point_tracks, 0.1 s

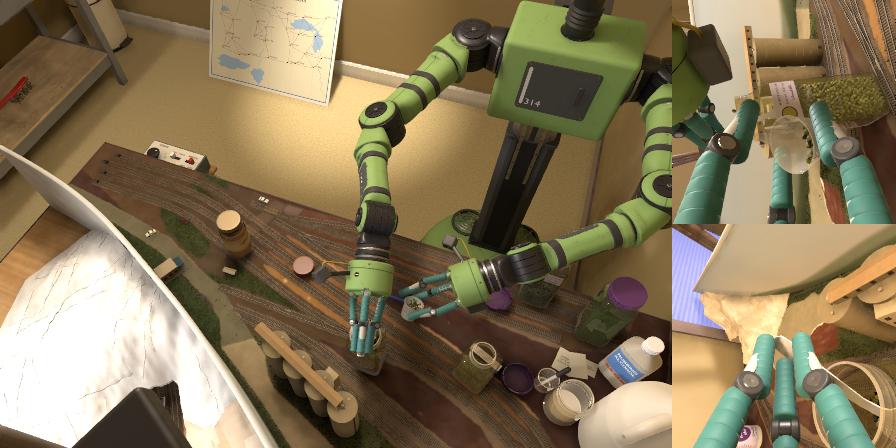R 45 213 874, -13 96 -23, -80 4 60, 15. L 144 152 969, -91 35 23, 23 -5 97, 41. Camera 1069, -6 -55 -83
0: (368.7, 276.9, 0.901)
1: (369.2, 345.8, 0.863)
2: (352.6, 343.6, 0.884)
10: (469.1, 281.6, 0.941)
11: (410.5, 298.3, 0.999)
12: (407.7, 304.7, 0.939)

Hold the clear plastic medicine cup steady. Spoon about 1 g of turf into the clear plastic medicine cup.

0: (367.0, 274.6, 0.863)
1: (367.6, 346.7, 0.836)
2: (352.0, 343.9, 0.855)
10: (469.4, 281.7, 0.941)
11: (410.7, 298.5, 0.998)
12: (408.1, 304.7, 0.940)
